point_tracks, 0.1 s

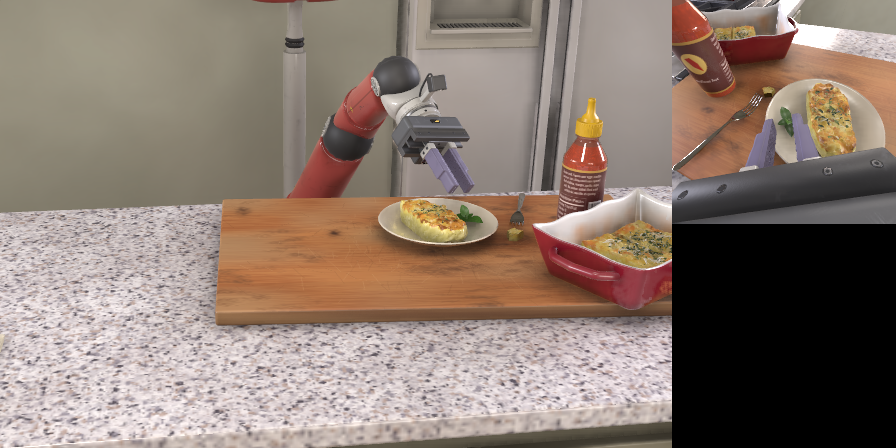R 186 -62 1567, 40 78 -49, -81 4 -59, 22. Camera 1539, 2 -92 -39
0: (422.7, 124.7, 1.625)
1: (467.3, 182.1, 1.579)
2: (446.9, 182.6, 1.554)

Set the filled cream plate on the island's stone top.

0: (428.9, 119.5, 1.639)
1: (462.1, 182.6, 1.593)
2: (445.8, 177.6, 1.566)
